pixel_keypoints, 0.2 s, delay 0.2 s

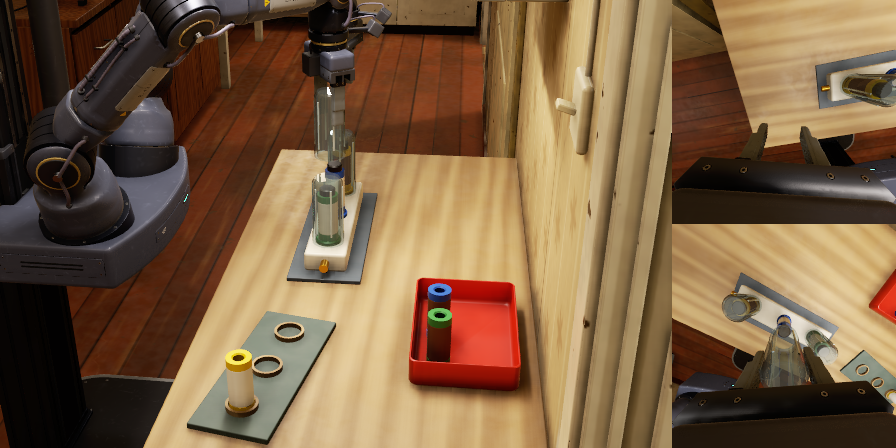R -11 -199 1679, 1 89 46, 44 41 -80, 54. L 15 -297 1954, 1 89 45, -38 42 -82, 46. Base. Camera 839, -1 -89 -46

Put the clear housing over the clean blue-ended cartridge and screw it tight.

R497239504489327501506344506 L507192519501282519512269519 B500500500
